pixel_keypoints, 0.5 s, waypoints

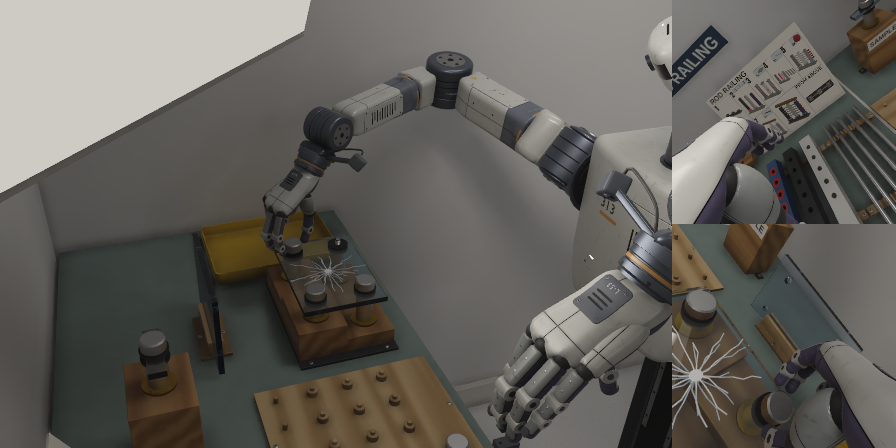R -83 34 1274, 0 86 51, -75 33 -57, 42, tips 15 18 124, 24 76 125, 6 76 125, -10 40 66, -21 39 60. L 207 163 637, 0 86 50, 96 -14 26, 96, tips 15 12 123, 21 -106 124, 4 -106 125, -13 -107 122, -28 -104 102. Base. Camera 1596, 0 -87 -50

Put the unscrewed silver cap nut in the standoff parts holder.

R453441500470528482441523518t500500500i500501500m500500500r500500500l500500499 L741601500 B500500500
